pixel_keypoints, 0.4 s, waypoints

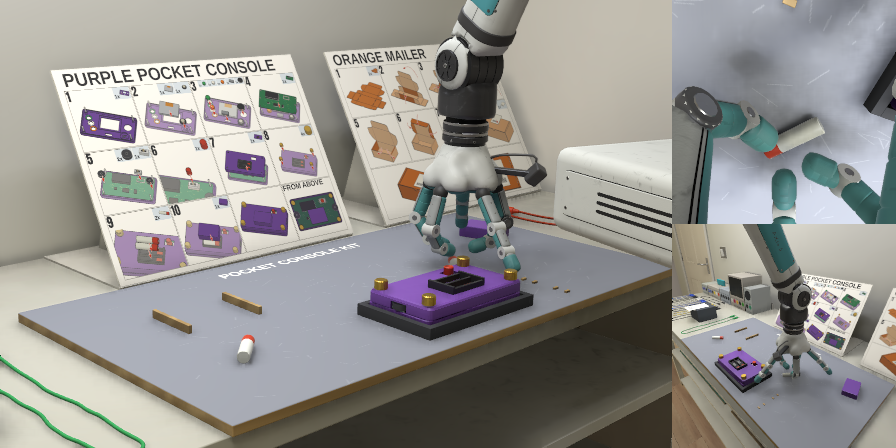R 165 38 1430, -2 97 24, -98 2 -17, 26, tips 0 -20 132, 112 -36 130, 12 17 133, -12 17 132, -112 -36 129. Base. Camera 424, 2 -97 -25

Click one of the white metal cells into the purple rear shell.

R625414500638543501603546500i501500499m500500500r500501500l500500500 B500500500
